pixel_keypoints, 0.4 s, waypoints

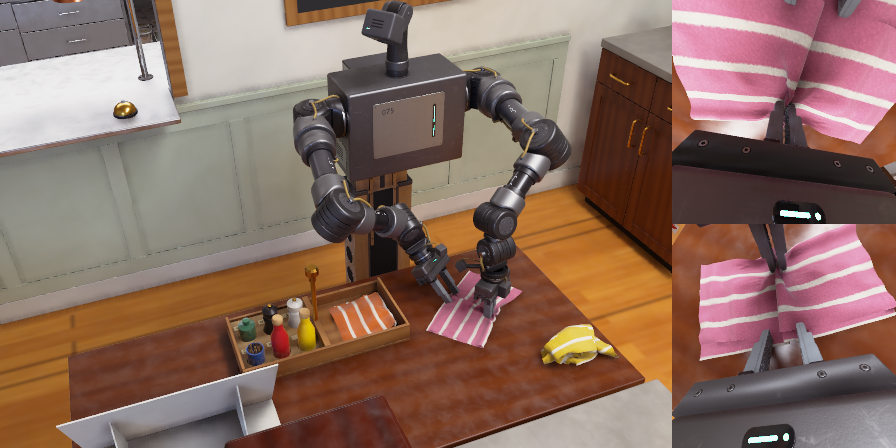R 312 191 1893, 58 81 11, -56 50 -66, 34. L 404 232 1834, 4 82 57, 60 -48 64, 4. Base. Camera 1272, -4 -82 -57

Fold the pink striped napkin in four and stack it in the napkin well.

R588551501616598499609611502 L655578501654625503648635500 B500500500
